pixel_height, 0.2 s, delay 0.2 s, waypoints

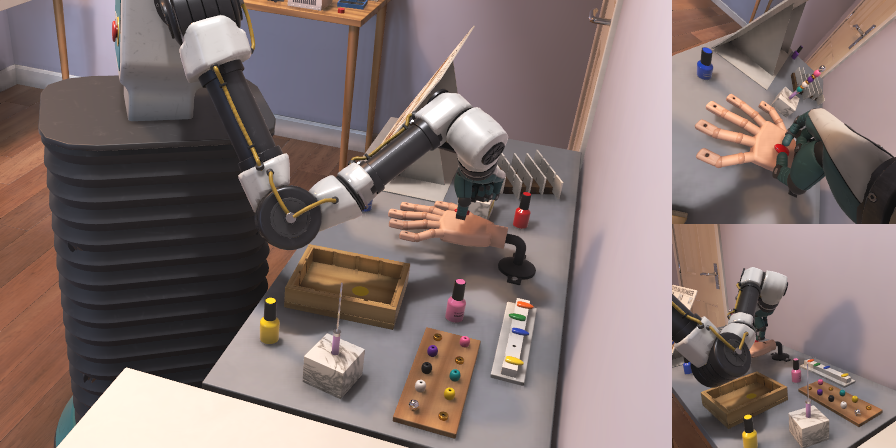R 275 661 1210, 1 100 3, 34 -3 94, 4, tips 18 33 107, 19 59 108, 6 44 64, -10 41 58, -21 41 52. Camera 761, 4 50 87, 100 -7 0

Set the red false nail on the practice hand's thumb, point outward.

R443191085500502500496t501503498i501495498m500500500r500500500l501499501
